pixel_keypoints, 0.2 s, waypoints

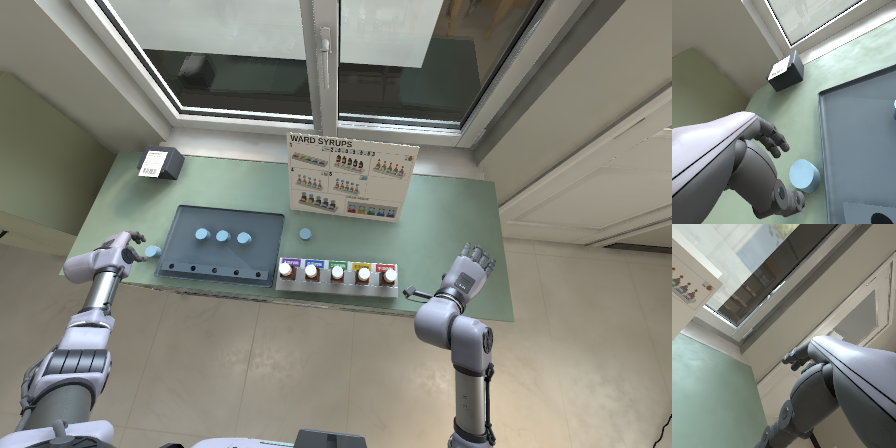R 325 111 677, 42 0 91, 49 -84 -23, 96, tips 15 -12 123, 26 105 124, 5 106 125, -16 106 122, -40 102 103. L -669 88 880, 1 36 93, 41 85 -33, 55, tips 15 -12 124, 24 -82 126, 5 -82 126, -11 -40 66, -27 -37 59. Base. Camera 916, 0 -36 -93

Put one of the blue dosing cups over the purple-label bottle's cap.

R622573500608586500634534500t500500500i500500500r500500500 L287523533315550532312525527t500500500i501500500m500500500r500500500l500500500 B500500500
